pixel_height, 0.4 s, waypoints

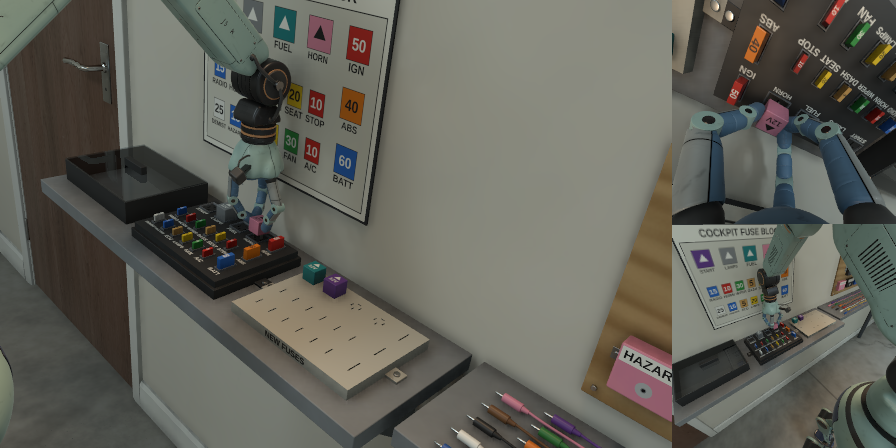R -96 487 983, 0 100 0, -73 0 68, 16, tips 0 -32 145, 1 5 143, -9 6 141. Base. Camera 552, 5 44 90, 99 -11 0

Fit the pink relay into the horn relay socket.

R253220059500499500509t500536481i469475462m528483474 B500500500
